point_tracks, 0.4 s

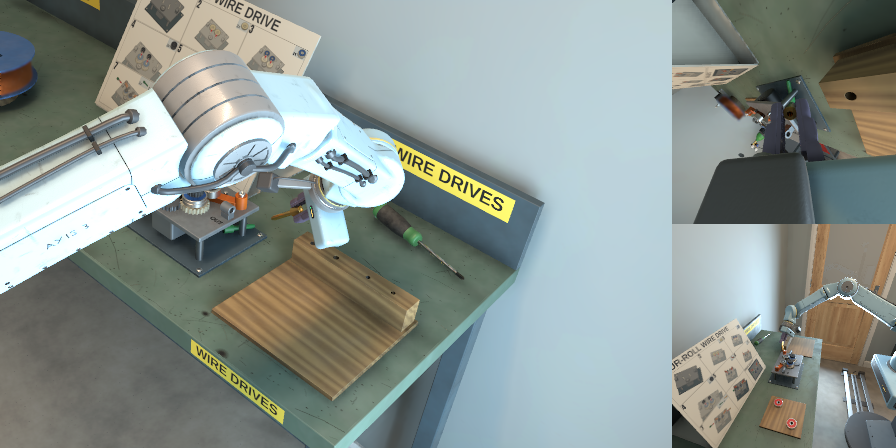R -56 -28 1091, -50 23 83, 22 97 -14, 12. Base. Camera 707, 14 -80 -59
0: (338.4, 182.9, 0.991)
1: (296.0, 194.5, 1.093)
2: (300.4, 215.1, 1.089)
base: (0.000, 0.000, 0.000)

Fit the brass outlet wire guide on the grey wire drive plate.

0: (335.9, 202.3, 0.977)
1: (286.6, 209.3, 1.072)
2: (281.7, 220.8, 1.064)
